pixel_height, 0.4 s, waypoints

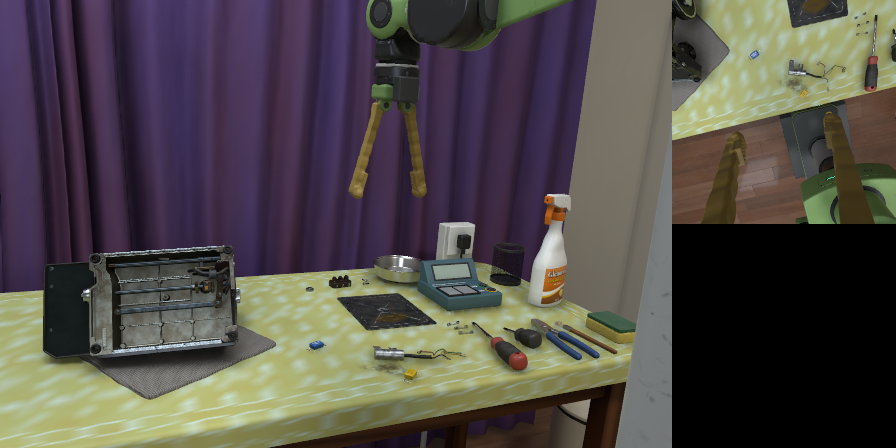R 89 136 857, 1 100 2, 94 -1 34, 90. Camera 461, 1 22 97, 100 -6 0

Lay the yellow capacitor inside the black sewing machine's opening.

R397243240519533494443
